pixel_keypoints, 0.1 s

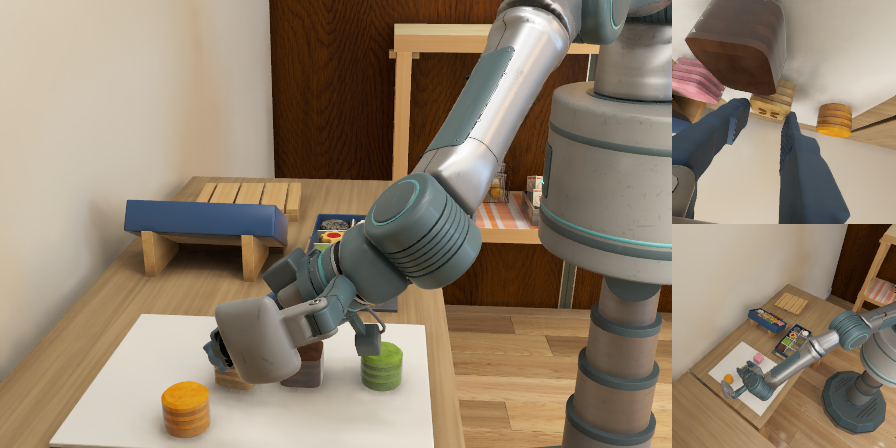R -112 127 703, -75 49 45, -31 34 -89, 43. Base. Camera 416, 0 -94 -35

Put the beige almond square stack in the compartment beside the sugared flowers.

R475589493401649491374692496
